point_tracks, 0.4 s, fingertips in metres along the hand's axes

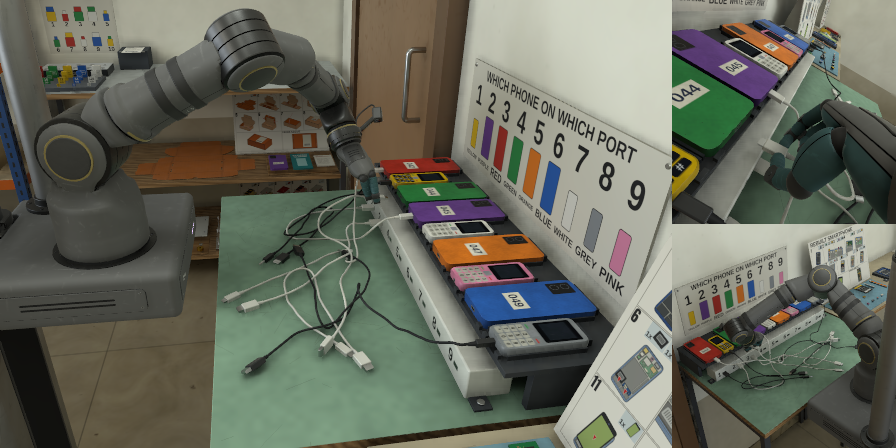R 74 -42 1019, 33 82 46, 13 45 -89, 3, tips 15 28 91, 15 48 92, 6 38 52. Base. Camera 502, 1 -89 -46
0: (354.4, 142.9, 0.963)
1: (373.3, 197.9, 1.029)
2: (375.7, 202.8, 1.009)
3 thumb: (0.015, 0.028, 0.091)
4 index: (0.015, 0.048, 0.092)
5 middle: (0.006, 0.038, 0.052)
base: (0.000, 0.000, 0.000)

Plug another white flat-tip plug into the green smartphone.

0: (368.7, 142.3, 0.968)
1: (386.0, 197.7, 1.032)
2: (388.2, 202.1, 1.014)
3 thumb: (0.016, 0.034, 0.088)
4 index: (0.016, 0.041, 0.088)
